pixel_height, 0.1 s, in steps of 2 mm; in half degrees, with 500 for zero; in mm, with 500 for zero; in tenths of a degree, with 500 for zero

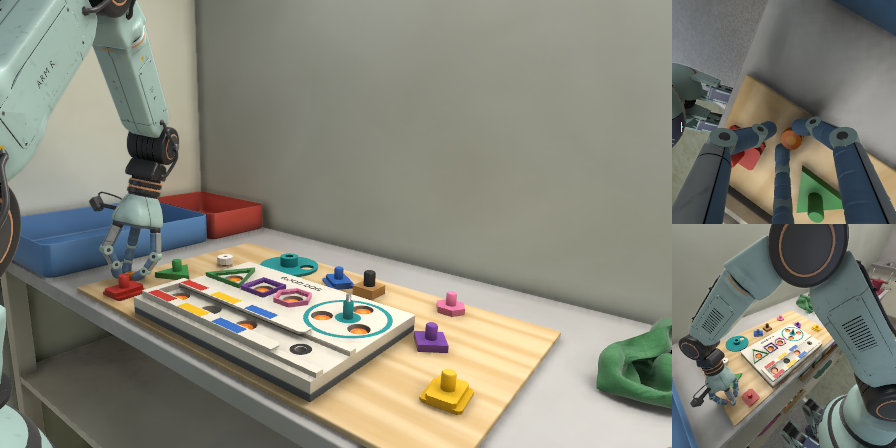R -390 322 879, -17 96 -21, 59 28 76, 23, tips 0 -18 146, 19 8 146, -18 8 146. Base. Camera 1130, 1 24 97, 100 -3 0

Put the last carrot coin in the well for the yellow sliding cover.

R127271403500500500498t500500499i498501500m502501499 B500500500
